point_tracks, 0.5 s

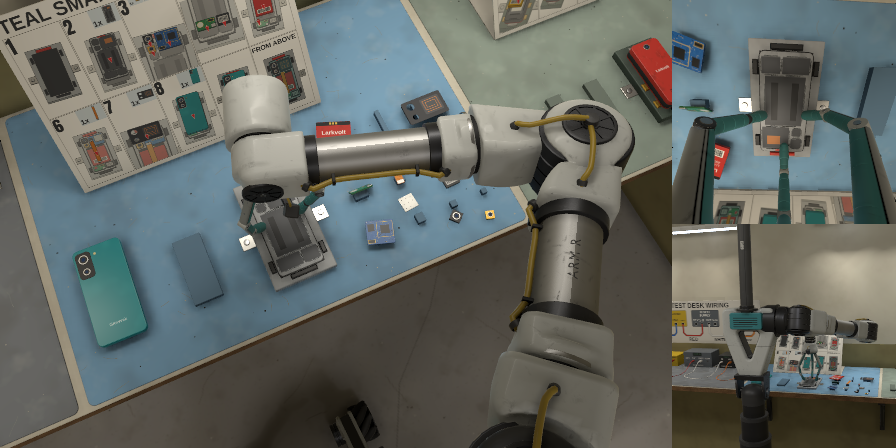R -95 -26 1044, -1 35 94, -100 -7 2, 59, tips 0 -36 199, 31 19 199, -31 18 199. Base. Camera 993, -1 -36 -93
0: (268.4, 174.9, 0.931)
1: (300.0, 208.1, 1.043)
2: (250.0, 204.8, 1.045)
3: (0.000, -0.036, 0.199)
4: (0.031, 0.019, 0.199)
5: (-0.031, 0.018, 0.199)
base: (0.000, 0.000, 0.000)

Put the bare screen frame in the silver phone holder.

0: (268.4, 172.9, 0.924)
1: (303.2, 206.8, 1.036)
2: (246.4, 203.0, 1.037)
3: (0.000, -0.043, 0.200)
4: (0.036, 0.020, 0.200)
5: (-0.034, 0.019, 0.199)
